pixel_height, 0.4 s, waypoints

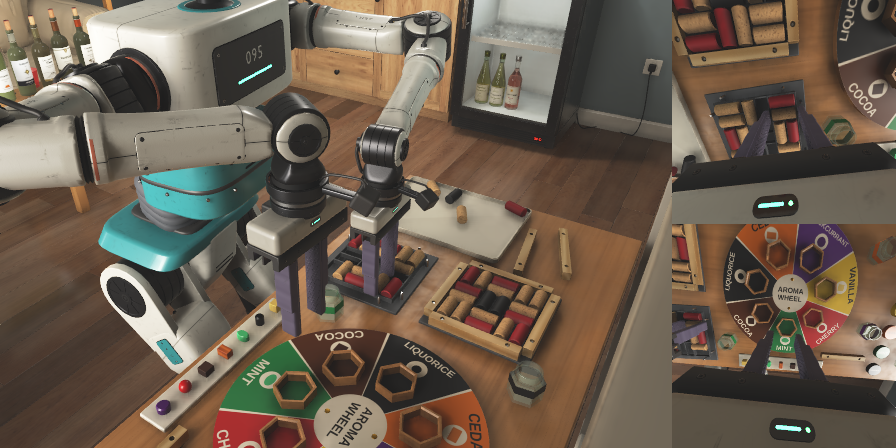R -46 501 552, 0 100 0, -59 0 -81, 40. L 71 638 795, 0 100 0, -52 0 -85, 52. Base. Camera 668, -1 55 84, 100 1 0

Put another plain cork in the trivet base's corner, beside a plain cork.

R303313167 L381265053500499500500 B500500500
